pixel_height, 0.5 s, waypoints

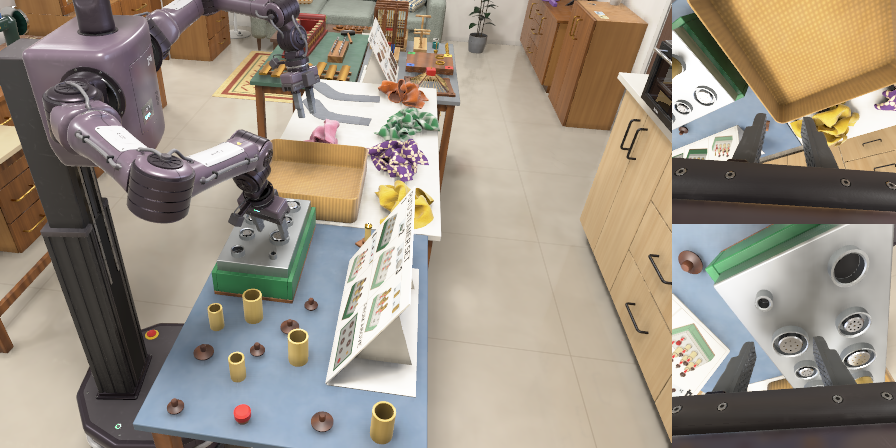R -135 772 1052, 15 94 30, -90 0 44, 59. L -67 631 1450, 20 96 -17, 65 0 76, 36. Base. Camera 937, 2 58 81, 100 -3 0

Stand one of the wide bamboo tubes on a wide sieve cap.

R287289145505564495500 L306111306500500500500 B500500500
